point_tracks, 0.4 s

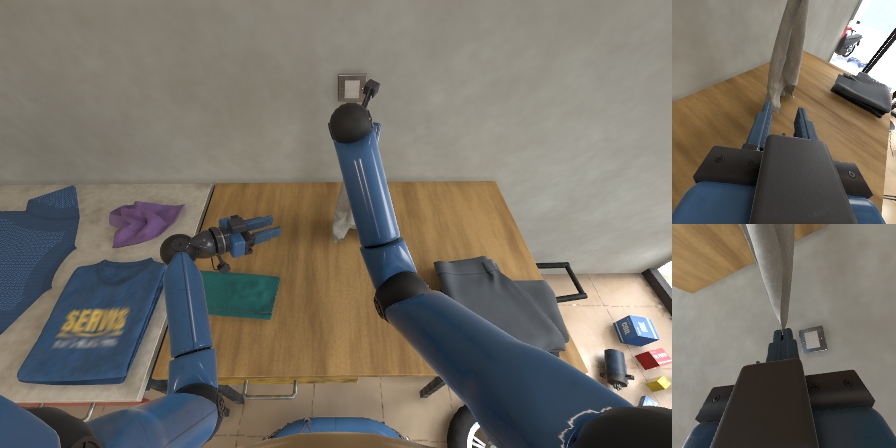R 62 -216 746, 16 -19 97, -97 -20 12, 2. L -167 6 786, 78 -24 58, 57 65 -51, 34. Base. Head 0 52. Camera 1656, 0 -62 -79
0: (355.3, 130.7, 0.630)
1: (364.2, 136.6, 0.745)
2: (355.6, 135.1, 0.748)
10: (225.4, 237.6, 0.717)
11: (275.8, 232.2, 0.773)
12: (266.3, 218.8, 0.800)
base: (0.000, 0.000, 0.000)
head: (-0.001, 0.902)

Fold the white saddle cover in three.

0: (354.6, 148.2, 0.651)
1: (363.1, 151.2, 0.766)
2: (355.3, 149.8, 0.769)
10: (227.1, 240.5, 0.717)
11: (277.3, 235.0, 0.773)
12: (267.6, 221.7, 0.801)
head: (-0.003, 0.903)
